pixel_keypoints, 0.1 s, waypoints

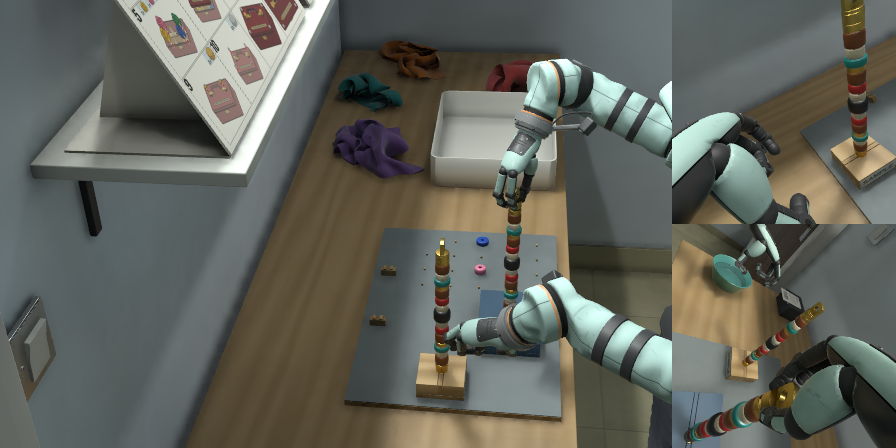R 303 -40 1680, 5 84 54, -73 40 -55, 15, tips 12 25 104, 18 52 105, 4 54 105. L 217 192 1498, 12 54 84, 98 6 -18, 29, tips 13 -11 91, 13 -68 91, 5 -37 62. Base. Camera 1176, -5 -84 -54

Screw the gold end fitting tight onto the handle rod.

R681368500683460496672465504t501508498i499496499m500497499 L642635500657692500627688500t500500500i500500500m500500500 B500500500
